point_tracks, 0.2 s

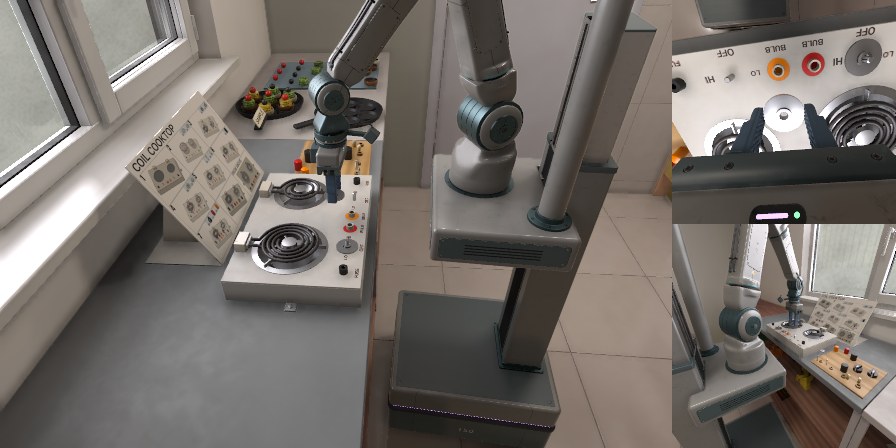R -4 -74 999, 4 80 60, -16 59 -79, 45. Base. Camera 668, -4 -80 -60
0: (330.6, 141.5, 0.928)
1: (335.6, 182.6, 1.025)
2: (330.8, 198.1, 0.974)
base: (0.000, 0.000, 0.000)

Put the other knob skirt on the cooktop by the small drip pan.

0: (345.2, 134.8, 0.967)
1: (348.5, 175.6, 1.062)
2: (345.9, 188.4, 1.017)
